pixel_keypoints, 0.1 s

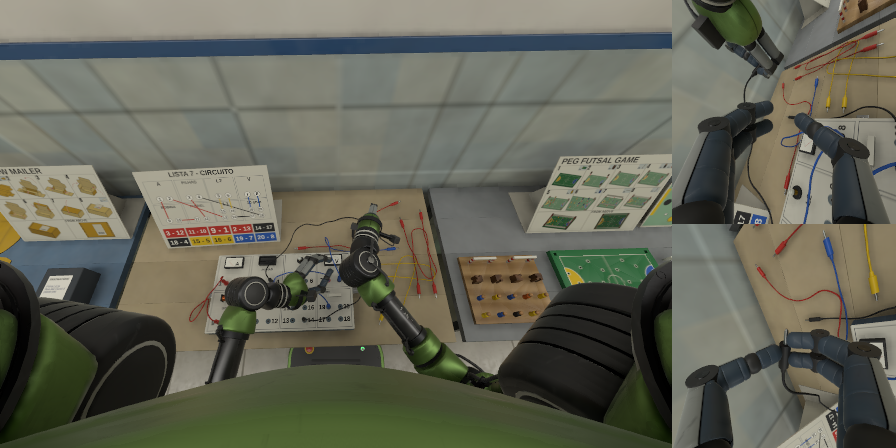R 100 -2 790, 14 -15 98, -23 96 18, 4, tips 0 -11 128, 12 11 130, -12 11 131. L -27 121 730, 68 -43 59, 26 90 36, 23, tips 0 20 146, 12 -20 147, -12 -19 146. Base. Head 0 62. Camera 905, 0 -47 -88

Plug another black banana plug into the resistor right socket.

R530538483533501466532507470t500504498i500496498m500496498 L457580539496556506493538482t500501499i500500500m500501500 B500500500
